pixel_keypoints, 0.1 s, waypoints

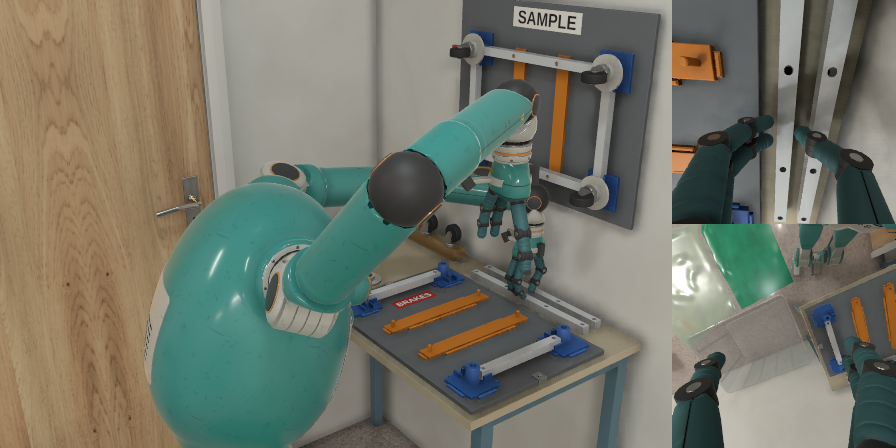R 274 36 1220, 3 93 38, -20 -36 91, 126, tips 0 -75 146, 12 74 147, -12 74 147. L 462 159 1840, 2 93 36, 84 -21 51, 23, tips 0 20 145, 12 -19 147, -12 -19 147. Base. Camera 1691, -3 -93 -38

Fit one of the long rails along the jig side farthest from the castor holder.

R672426500687559500650506500 L691537504694600504680608503t500500500i500500500m500500500 B501501500
